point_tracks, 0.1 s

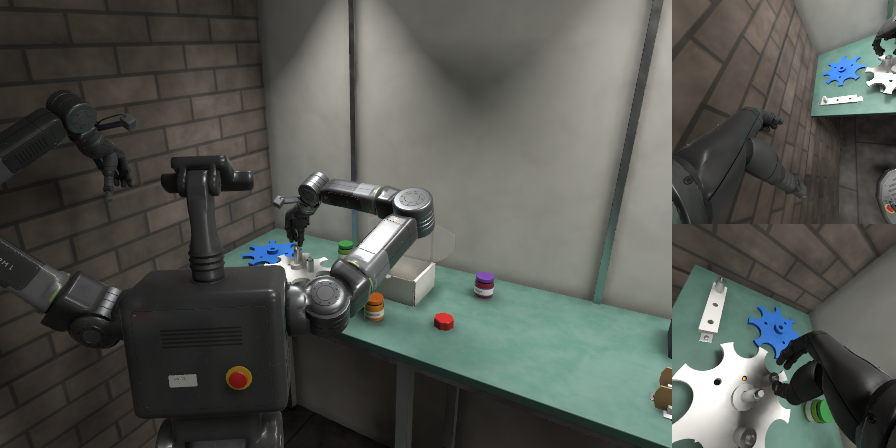R -120 50 1427, 2 92 39, -51 -33 80, 24, tips 14 27 124, 23 66 125, 7 67 126, -10 42 57, -22 41 51. L -516 -82 1106, 3 93 36, 5 36 -93, 96, tips 15 12 123, 21 -106 124, 4 -106 125, -13 -107 122, -28 -104 102. Base. Camera 687, -3 -93 -36
0: (293.6, 202.6, 1.380)
1: (298.9, 241.9, 1.409)
2: (292.5, 236.8, 1.445)
3: (0.014, 0.027, 0.124)
4: (0.023, 0.066, 0.125)
5: (0.007, 0.067, 0.126)
6: (-0.010, 0.042, 0.057)
7: (-0.022, 0.041, 0.051)
10: (107.1, 137.9, 1.062)
11: (107.6, 195.8, 1.052)
12: (126.6, 181.5, 1.160)
13: (0.015, 0.012, 0.123)
14: (0.021, -0.106, 0.124)
15: (0.004, -0.106, 0.125)
16: (-0.013, -0.107, 0.122)
17: (-0.028, -0.104, 0.102)
base: (0.000, 0.000, 0.000)

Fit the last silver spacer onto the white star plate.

0: (282.6, 193.7, 1.375)
1: (288.7, 233.7, 1.402)
2: (281.7, 228.1, 1.442)
3: (0.015, 0.024, 0.124)
4: (0.023, 0.069, 0.125)
5: (0.007, 0.069, 0.126)
6: (-0.010, 0.041, 0.061)
7: (-0.021, 0.040, 0.054)
10: (107.3, 137.7, 1.062)
11: (107.7, 195.6, 1.052)
12: (126.7, 181.3, 1.160)
